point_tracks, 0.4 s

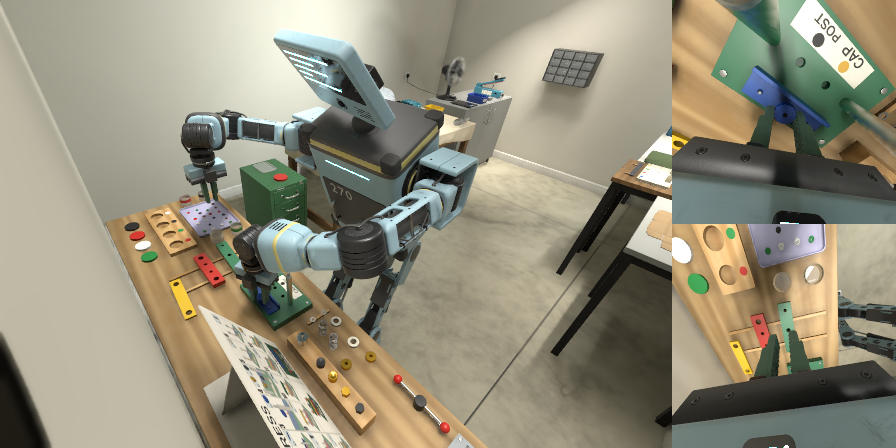R -404 -85 1023, -5 81 59, 75 -36 55, 15. L -221 214 922, -3 81 58, 91 26 -31, 27. Base. Camera 761, 5 -82 -58
0: (203.3, 162.9, 0.953)
1: (205.2, 198.6, 1.014)
2: (215.6, 195.2, 1.033)
10: (254.7, 266.1, 0.852)
11: (266.3, 298.8, 0.915)
12: (252.6, 293.4, 0.930)
base: (0.000, 0.000, 0.000)

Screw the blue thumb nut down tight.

0: (203.3, 163.0, 0.953)
1: (205.2, 198.6, 1.014)
2: (215.6, 195.2, 1.033)
10: (253.8, 265.6, 0.854)
11: (261.8, 300.4, 0.910)
12: (255.5, 290.7, 0.938)
